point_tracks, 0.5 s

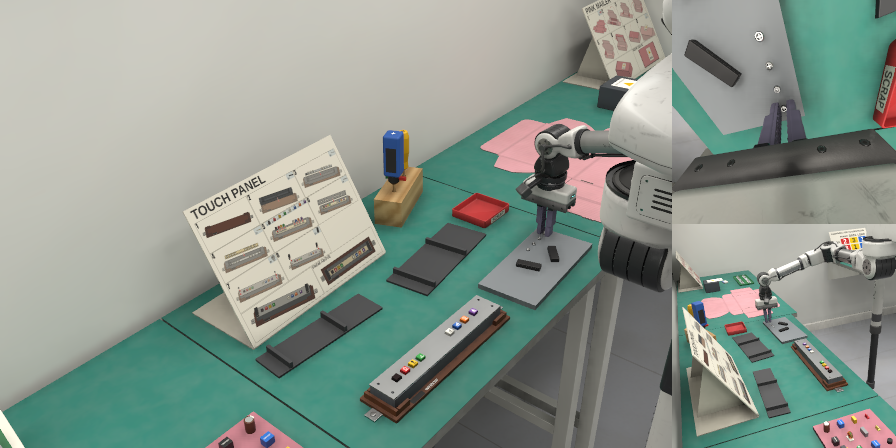R 487 13 1654, 6 85 52, -73 -31 61, 9. Base. Camera 919, -6 -85 -52
0: (548.8, 182.9, 1.593)
1: (549.6, 230.4, 1.645)
2: (538.2, 226.4, 1.663)
base: (0.000, 0.000, 0.000)

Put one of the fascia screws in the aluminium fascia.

0: (548.9, 176.1, 1.580)
1: (549.3, 224.1, 1.634)
2: (539.1, 220.6, 1.649)
